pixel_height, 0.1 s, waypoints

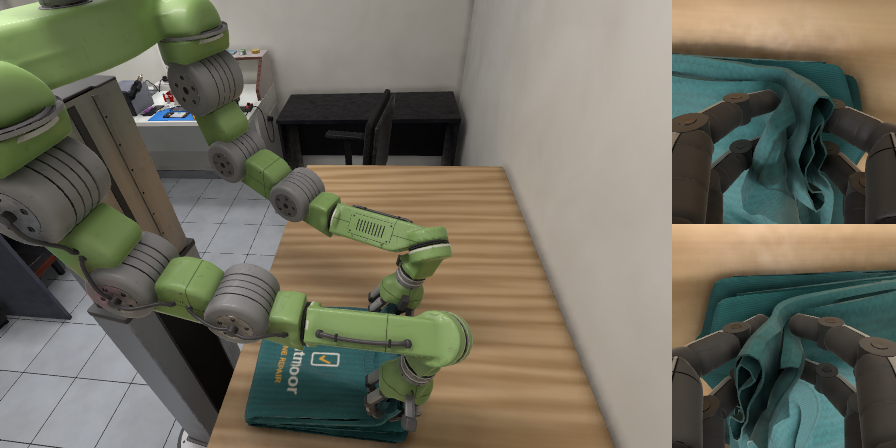R 43 741 327, -32 95 3, -94 -32 10, 11, tips 18 -16 145, 18 11 144, -18 12 144, -18 -14 145. L 62 741 528, -33 95 3, 94 33 -10, 12, tips 18 16 145, 18 -12 144, -18 -12 144, -18 14 144. Base. Camera 809, -4 64 77, 100 7 0

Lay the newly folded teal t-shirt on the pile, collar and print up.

R387404070499500495504t500499501i500503502m500500501r500499501 L386317069500500497504t500500501i500498501m500498502r500500501 B500499500
